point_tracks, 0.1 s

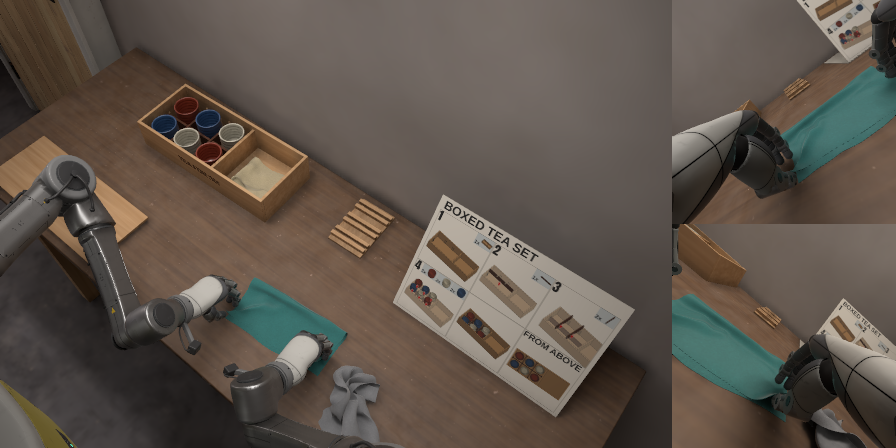R -55 287 1343, 24 35 91, 54 -82 17, 15, tips 16 35 134, 25 67 135, 6 66 135, -11 67 131. L -249 190 1414, 16 38 91, -57 79 -23, 19, tips 16 -33 135, 25 -68 135, 7 -68 135, -11 -69 131. Base. Camera 1300, -2 -56 -83
0: (292.8, 346.3, 1.235)
1: (305.2, 362.7, 1.340)
2: (314.2, 348.7, 1.346)
3: (0.016, 0.035, 0.134)
4: (0.025, 0.067, 0.135)
5: (0.006, 0.066, 0.135)
6: (-0.011, 0.067, 0.131)
10: (207.5, 291.7, 1.305)
11: (220.6, 313.5, 1.410)
12: (231.1, 299.5, 1.419)
13: (0.016, -0.033, 0.135)
14: (0.025, -0.068, 0.135)
15: (0.007, -0.068, 0.135)
16: (-0.011, -0.069, 0.131)
base: (0.000, 0.000, 0.000)

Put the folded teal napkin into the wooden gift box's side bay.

0: (292.9, 346.3, 1.234)
1: (303.0, 366.3, 1.338)
2: (316.6, 345.1, 1.347)
3: (0.015, 0.025, 0.134)
4: (0.025, 0.076, 0.135)
5: (0.006, 0.076, 0.135)
6: (-0.011, 0.077, 0.131)
10: (206.9, 291.7, 1.304)
11: (217.7, 316.5, 1.407)
12: (232.7, 296.5, 1.420)
13: (0.014, -0.024, 0.135)
14: (0.025, -0.077, 0.135)
15: (0.007, -0.077, 0.135)
16: (-0.011, -0.077, 0.131)
